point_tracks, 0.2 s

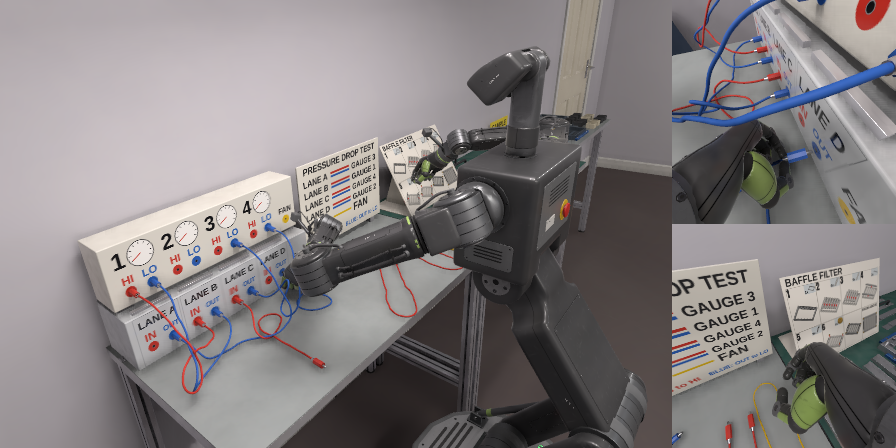R 269 -141 1587, -52 82 25, -7 -33 94, 4, tips 17 33 107, 18 61 108, 6 43 74, -10 40 66, -22 39 59. L -126 177 1352, -15 58 80, 62 -58 53, 0, tips 17 -37 106, 20 -54 108, 7 -45 63, -10 -43 56, -22 -42 51. Base. Camera 738, -6 -91 -42
0: (431.8, 153.0, 1.557)
1: (413.0, 183.4, 1.576)
2: (411.4, 181.7, 1.598)
3: (0.017, 0.033, 0.107)
4: (0.018, 0.061, 0.108)
5: (0.006, 0.043, 0.074)
6: (-0.010, 0.040, 0.066)
7: (-0.022, 0.039, 0.059)
10: (295.6, 261.7, 1.256)
11: (294.7, 280.3, 1.357)
12: (290.2, 284.7, 1.347)
13: (0.017, -0.037, 0.106)
14: (0.020, -0.054, 0.108)
15: (0.007, -0.045, 0.063)
16: (-0.010, -0.043, 0.056)
17: (-0.022, -0.042, 0.051)
base: (0.000, 0.000, 0.000)

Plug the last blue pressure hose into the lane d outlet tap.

0: (431.8, 153.0, 1.557)
1: (413.0, 183.4, 1.576)
2: (411.4, 181.7, 1.599)
5: (0.006, 0.043, 0.075)
7: (-0.021, 0.039, 0.059)
10: (294.5, 261.3, 1.259)
11: (293.7, 279.9, 1.360)
12: (289.1, 284.2, 1.350)
13: (0.018, -0.043, 0.104)
14: (0.020, -0.049, 0.105)
15: (0.007, -0.044, 0.063)
16: (-0.011, -0.043, 0.056)
